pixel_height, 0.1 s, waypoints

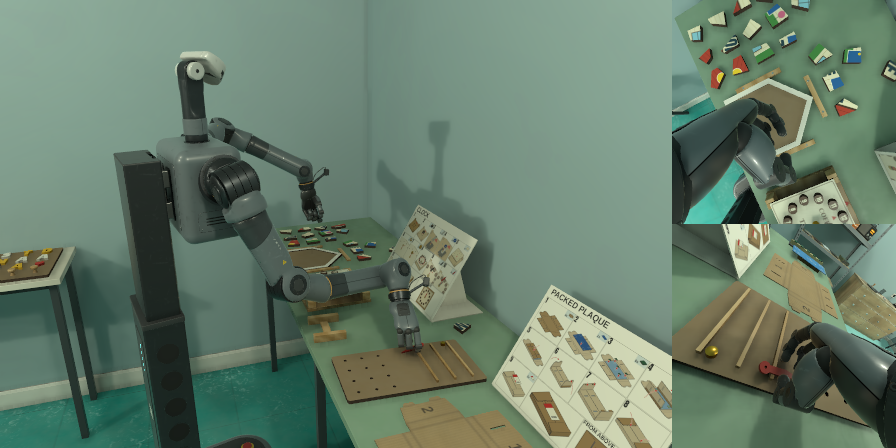R 202 806 1271, 8 100 3, 5 3 -100, 9, tips 17 28 108, 26 64 109, 6 44 75, -13 41 67. L -73 639 1950, 41 71 -58, 27 -70 -66, 14, tips 17 -25 107, 26 -68 109, 6 -44 74, -13 -40 67. Base. Camera 830, -1 32 95, 100 2 0

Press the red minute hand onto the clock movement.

R407350014496497508499t500500500i499500500m500499500r500500500 L320219190500501500499t500500500i500501500m500500500r500500500 B500500500
